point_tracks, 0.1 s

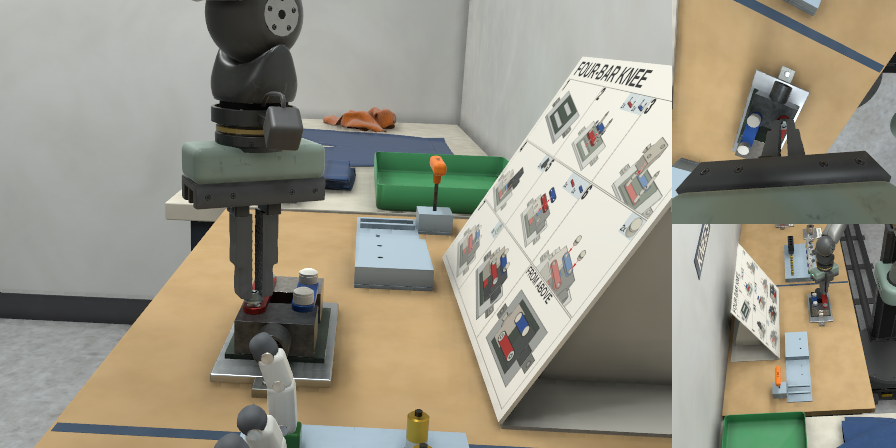R -71 50 639, -3 97 25, -91 8 -42, 8. Camera 282, 4 -97 -25
0: (253.1, 142.9, 0.609)
1: (267.6, 278.8, 0.645)
2: (237.4, 282.4, 0.633)

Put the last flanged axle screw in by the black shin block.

0: (252.9, 145.1, 0.610)
1: (263.8, 283.3, 0.639)
2: (241.0, 282.1, 0.640)
